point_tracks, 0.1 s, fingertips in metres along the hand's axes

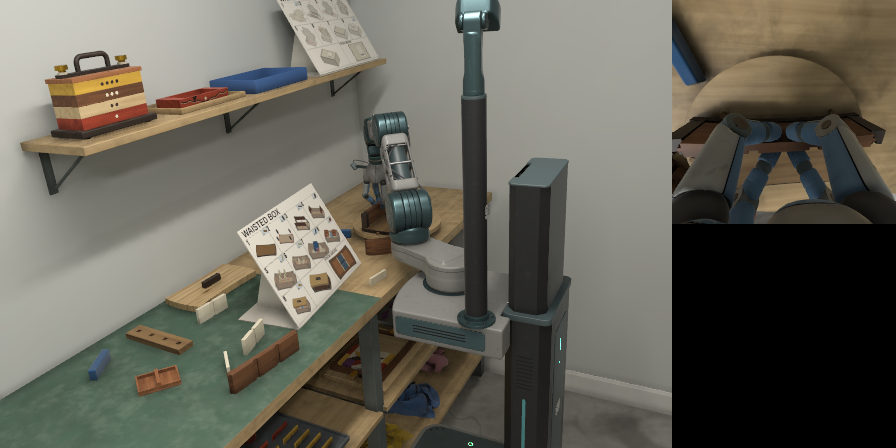R 163 -76 2222, 12 89 45, 96 -22 18, 17, tips 0 -17 156, 17 0 156, 0 19 156, -18 0 156. Base. Camera 817, -9 -93 -35
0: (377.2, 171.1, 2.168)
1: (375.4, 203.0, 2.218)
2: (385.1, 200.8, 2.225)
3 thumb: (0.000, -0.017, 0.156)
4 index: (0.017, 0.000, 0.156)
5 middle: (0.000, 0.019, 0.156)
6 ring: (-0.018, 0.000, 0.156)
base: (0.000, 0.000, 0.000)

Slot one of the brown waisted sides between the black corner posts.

0: (377.4, 172.5, 2.170)
1: (377.5, 203.9, 2.222)
2: (383.2, 202.6, 2.226)
3 thumb: (-0.001, 0.007, 0.141)
4 index: (-0.022, 0.001, 0.124)
5 middle: (-0.003, -0.023, 0.122)
6 ring: (0.023, 0.001, 0.123)
